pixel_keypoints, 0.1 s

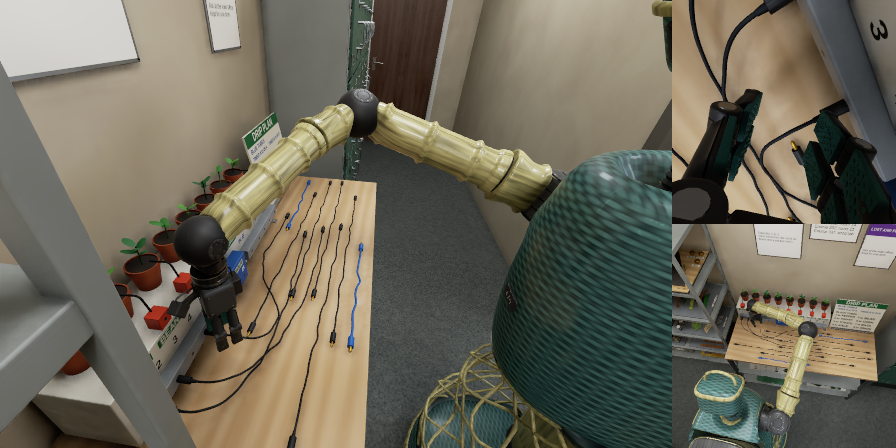R -236 222 646, -4 84 55, -60 -46 65, 49. Base. Camera 652, 3 -83 -55

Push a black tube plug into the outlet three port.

R387579540407652543386626530 B500500500
